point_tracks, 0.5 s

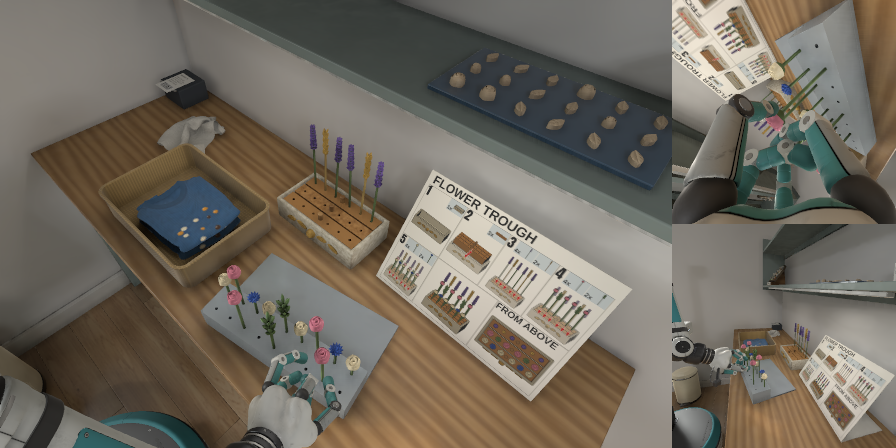R -38 252 661, 37 -26 89, -90 -34 27, 43, tips 0 -24 147, -11 3 116, 19 26 147, -19 26 147, 21 7 90. Base. Camera 847, 2 -65 -76
0: (275.7, 428.1, 0.554)
1: (329.1, 384.6, 0.652)
2: (295.2, 367.5, 0.669)
3: (0.000, -0.024, 0.147)
4: (-0.011, 0.003, 0.116)
5: (0.019, 0.026, 0.147)
6: (-0.019, 0.026, 0.147)
7: (0.021, 0.007, 0.090)
base: (0.000, 0.000, 0.000)

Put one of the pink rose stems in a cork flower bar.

0: (274.8, 426.8, 0.554)
1: (328.6, 383.6, 0.653)
2: (294.4, 366.4, 0.670)
4: (-0.013, 0.004, 0.112)
5: (0.019, 0.027, 0.147)
7: (0.020, 0.007, 0.094)
